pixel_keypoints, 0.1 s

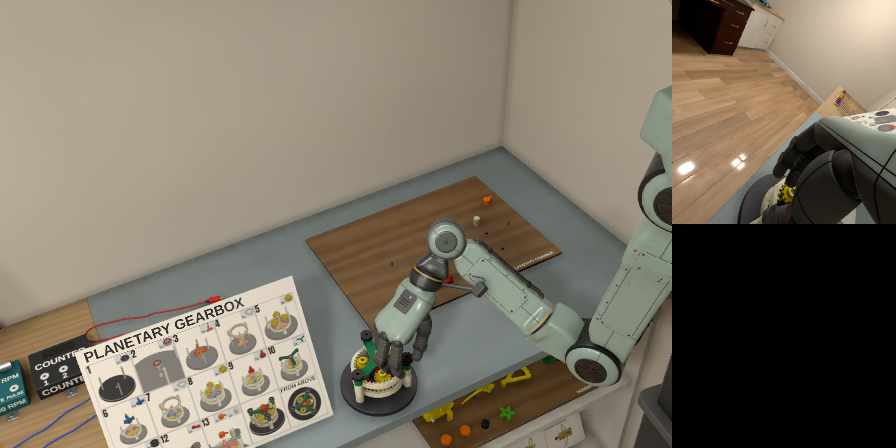R 136 269 1482, 5 78 62, -76 43 -48, 35, tips 20 27 150, 31 81 150, 8 81 150, -13 49 79. Base. Camera 1271, -8 -77 -64

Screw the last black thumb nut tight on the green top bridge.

R563644496570700494555717498t499506499i500500500m500500500r500500500 B500500500
